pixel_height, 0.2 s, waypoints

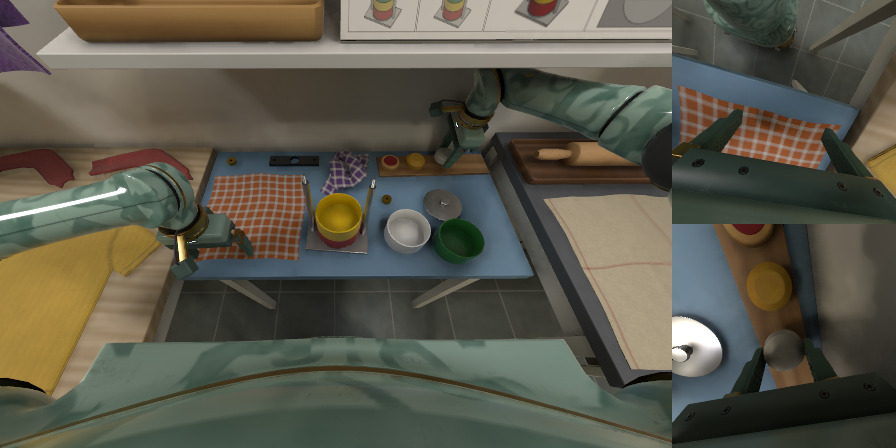R 309 455 471, -1 99 11, 0 -11 99, 52. L -250 460 183, 0 100 -1, -100 0 -6, 110. Base. Camera 505, 0 88 48, 100 0 0

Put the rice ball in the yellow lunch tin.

R447159061500500500499 L221251046 B500500500
